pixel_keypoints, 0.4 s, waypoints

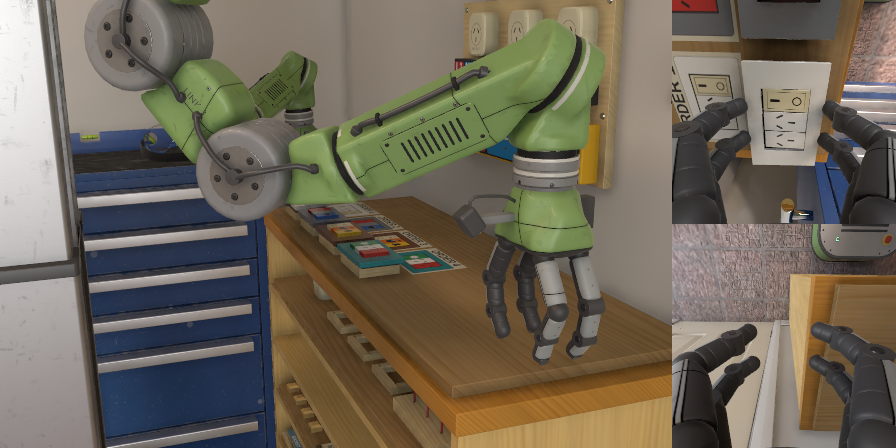R 198 108 735, 2 97 25, -33 -23 92, 50, tips 18 -33 146, 18 33 147, -18 34 146, -18 -34 147. L -64 -61 1582, 7 95 30, -95 15 -26, 69, tips 18 43 147, 18 -42 146, -18 -42 147, -18 43 146. Base. Camera 391, -2 -97 -25

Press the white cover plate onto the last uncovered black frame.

R705485500721683497678643503t500499500i500500500m500500500r500500500 L467375505451462502486457500t500498500i500503500m500503500r500496500 B500500500
